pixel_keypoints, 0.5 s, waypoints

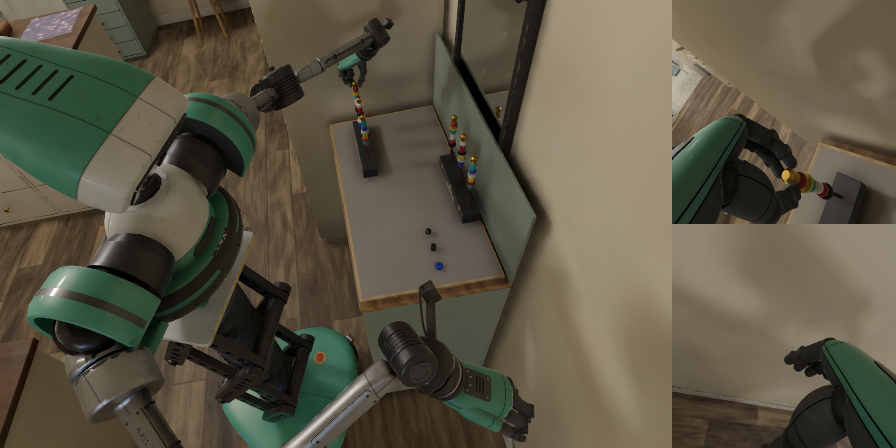R 218 272 652, 14 60 78, 96 9 -25, 96, tips 15 -12 123, 21 106 124, 4 106 125, -13 107 122, -28 104 102. L 64 -466 1401, 14 60 78, 84 34 -42, 15, tips 15 -32 124, 24 -63 126, 6 -61 125, -10 -42 56, -22 -42 51. Base. Camera 1865, -14 -60 -78

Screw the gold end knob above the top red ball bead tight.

R651725500602752500680774501 L514237500524289499512286501t500502501i500500500m501499500r500502507l501503506 B500500500
